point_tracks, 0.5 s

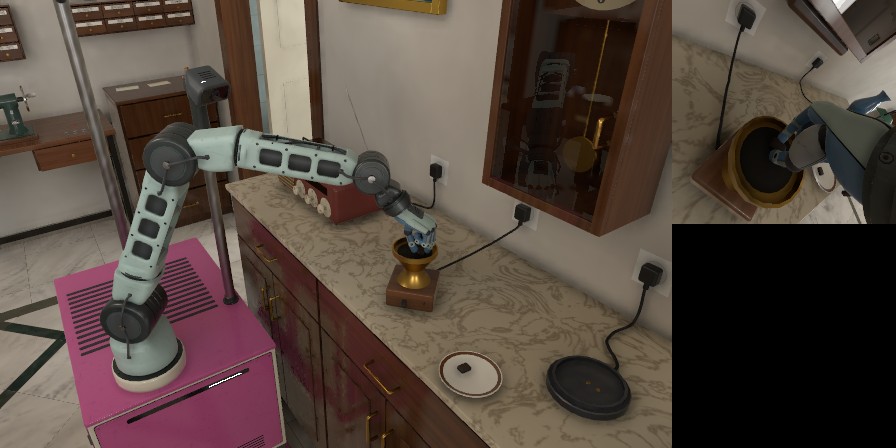R 191 55 1155, 5 87 49, 98 6 -21, 5, tips 13 27 104, 13 53 105, 6 37 59, -8 34 53, -17 33 48. Camera 755, -4 -87 -49
0: (421.0, 199.9, 1.097)
1: (414.0, 247.0, 1.158)
2: (425.1, 247.7, 1.153)
3: (0.013, 0.027, 0.104)
4: (0.013, 0.053, 0.105)
5: (0.006, 0.037, 0.059)
6: (-0.008, 0.034, 0.053)
7: (-0.017, 0.033, 0.048)

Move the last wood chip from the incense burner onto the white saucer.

0: (422.3, 193.4, 1.084)
1: (416.5, 241.4, 1.145)
2: (425.6, 241.9, 1.141)
3: (0.014, 0.039, 0.100)
4: (0.015, 0.042, 0.102)
5: (0.006, 0.037, 0.055)
6: (-0.008, 0.034, 0.049)
7: (-0.017, 0.033, 0.045)
